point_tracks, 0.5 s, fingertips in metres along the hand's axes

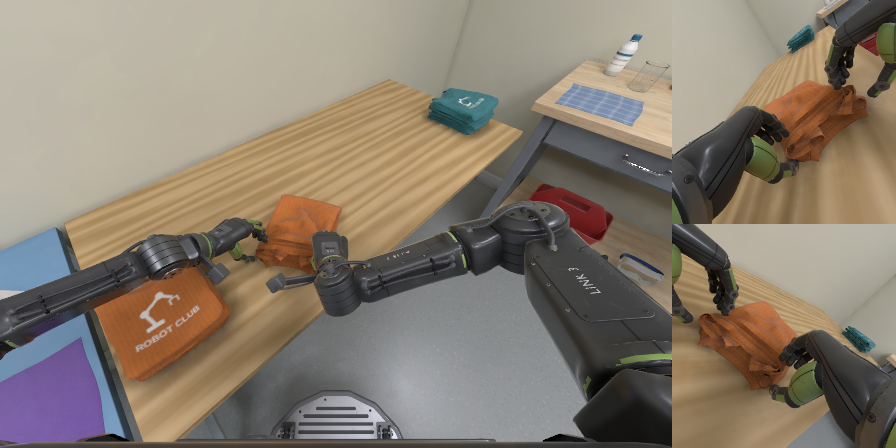R -39 81 642, -12 37 92, -6 -93 37, 40, tips 15 19 125, 21 74 125, 4 74 126, -12 75 122, -28 77 109. L -198 61 661, 24 44 87, -43 85 -31, 40, tips 15 -19 125, 21 -74 126, 4 -74 125, -12 -75 122, -28 -77 109. Base. Head 0 50. Camera 591, 0 -64 -77
0: (322.3, 241.4, 0.531)
1: (319.2, 268.8, 0.631)
2: (318.4, 244.7, 0.653)
3 thumb: (0.015, 0.019, 0.125)
4 index: (0.021, 0.074, 0.125)
5 middle: (0.004, 0.074, 0.126)
6 ring: (-0.012, 0.075, 0.122)
7 little: (-0.028, 0.077, 0.109)
10: (227.3, 226.8, 0.557)
11: (249.1, 258.0, 0.651)
12: (261.8, 237.0, 0.670)
13 thumb: (0.015, -0.019, 0.125)
14 index: (0.021, -0.074, 0.126)
15 middle: (0.004, -0.074, 0.125)
16 ring: (-0.012, -0.075, 0.122)
17 little: (-0.028, -0.077, 0.109)
base: (0.000, 0.000, 0.000)
head: (0.000, 0.873)

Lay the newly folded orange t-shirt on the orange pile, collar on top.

0: (320.7, 237.5, 0.537)
1: (318.3, 268.7, 0.632)
2: (317.0, 243.6, 0.658)
3 thumb: (0.015, 0.017, 0.125)
4 index: (0.021, 0.076, 0.125)
5 middle: (0.004, 0.076, 0.126)
6 ring: (-0.012, 0.077, 0.122)
7 little: (-0.028, 0.079, 0.109)
10: (229.4, 223.5, 0.561)
11: (248.3, 257.6, 0.652)
12: (262.7, 236.1, 0.674)
13 thumb: (0.015, -0.017, 0.125)
14 index: (0.021, -0.076, 0.126)
15 middle: (0.004, -0.076, 0.125)
16 ring: (-0.012, -0.077, 0.122)
17 little: (-0.028, -0.079, 0.109)
head: (0.002, 0.873)
